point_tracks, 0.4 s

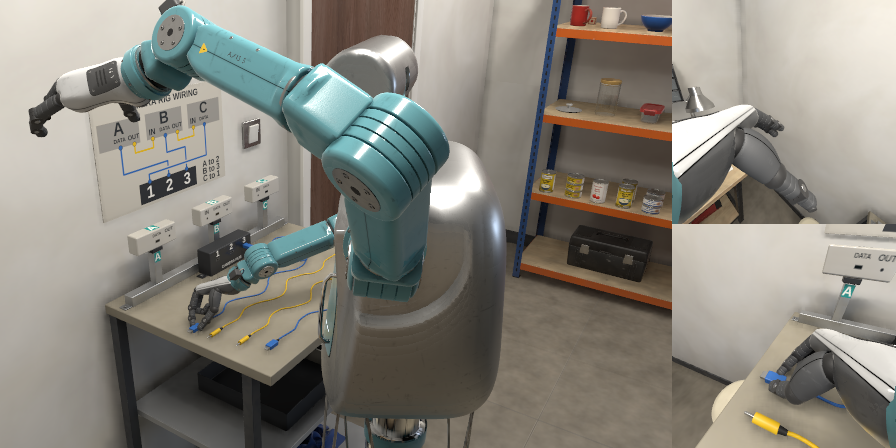R -341 246 1555, -32 94 -12, -85 -23 47, 2, tips 17 35 124, 16 60 125, 7 44 70. L -331 -141 844, -37 31 88, 89 -15 43, 96, tips 15 12 123, 21 -106 124, 4 -106 125. Base. Camera 860, 2 -92 -39
0: (213.5, 276.6, 1.570)
1: (200.0, 324.2, 1.550)
2: (193.4, 321.5, 1.560)
3: (0.017, 0.035, 0.124)
4: (0.016, 0.060, 0.125)
5: (0.007, 0.044, 0.070)
10: (89.8, 70.6, 0.739)
11: (132.1, 114.4, 0.869)
12: (40.2, 121.1, 0.820)
13: (0.015, 0.012, 0.123)
14: (0.021, -0.106, 0.124)
15: (0.004, -0.106, 0.125)
base: (0.000, 0.000, 0.000)

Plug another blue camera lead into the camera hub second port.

0: (213.1, 272.8, 1.570)
1: (199.3, 320.3, 1.550)
2: (193.3, 317.8, 1.560)
3: (0.019, 0.065, 0.109)
4: (0.021, 0.031, 0.110)
5: (0.007, 0.044, 0.065)
10: (89.6, 70.7, 0.739)
11: (132.0, 114.4, 0.869)
12: (40.0, 121.1, 0.820)
